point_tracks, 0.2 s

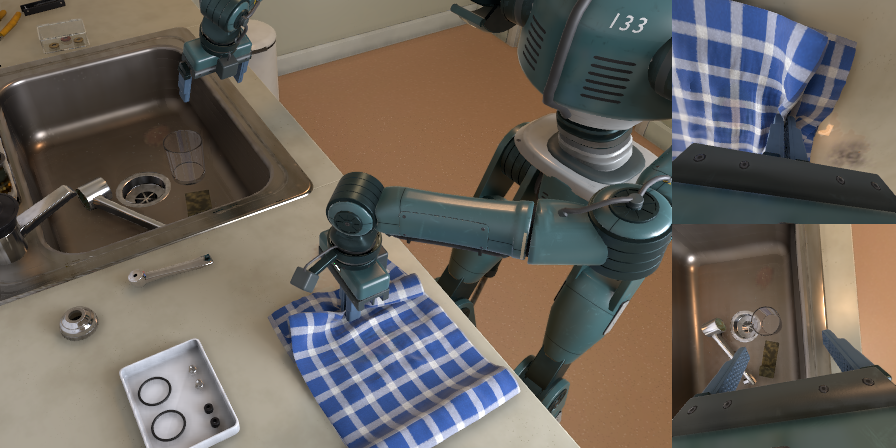R -232 -261 1215, -26 41 87, 80 -41 43, 102. L 21 122 929, -2 70 71, -48 -63 61, 4. Camera 1662, 1 -71 -70
0: (217.8, 41.8, 1.110)
1: (181.4, 94.0, 1.188)
2: (239.2, 73.4, 1.241)
10: (352.8, 252.2, 0.843)
11: (345.7, 302.3, 0.936)
12: (353.8, 314.0, 0.922)

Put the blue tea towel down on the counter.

0: (217.7, 41.9, 1.109)
1: (181.4, 94.1, 1.188)
2: (239.2, 73.4, 1.241)
10: (366.9, 282.9, 0.811)
11: (358.5, 331.7, 0.904)
12: (367.9, 345.3, 0.888)
